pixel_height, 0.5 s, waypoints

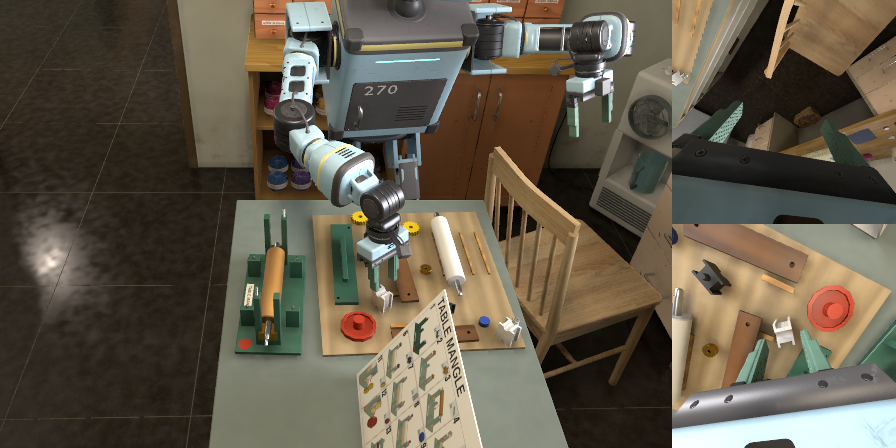R 143 1036 1018, 9 99 -11, -76 0 -65, 45. L 641 817 1342, 21 94 -28, 82 -1 57, 110. Base. Camera 1128, 2 65 76, 100 -4 0

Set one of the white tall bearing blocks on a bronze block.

R381292049500500500500 L589123311 B500500500
